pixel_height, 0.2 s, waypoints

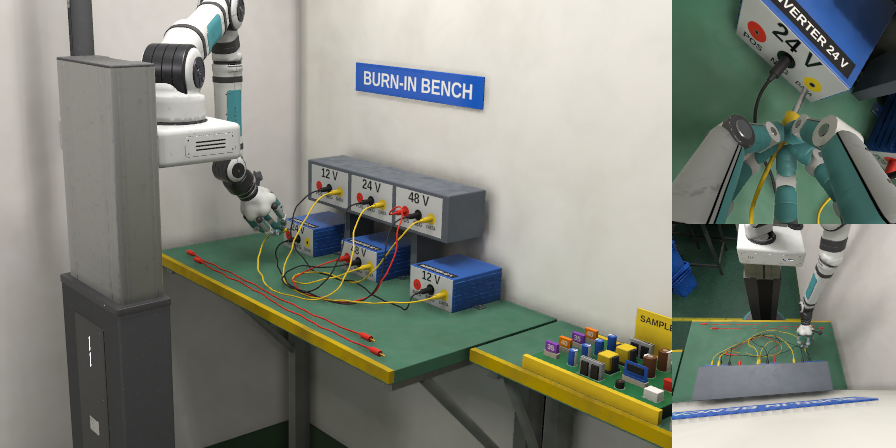R -157 655 2453, 46 76 46, 51 20 -84, 7, tips 0 -11 146, 10 -3 145, 7 9 145, -6 12 146, -11 -6 146. Base. Camera 752, 0 25 97, 100 -1 0

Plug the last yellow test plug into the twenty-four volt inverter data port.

R283235072500513500493t500504498i495502497m497495497r503493497l506505496 B500500500
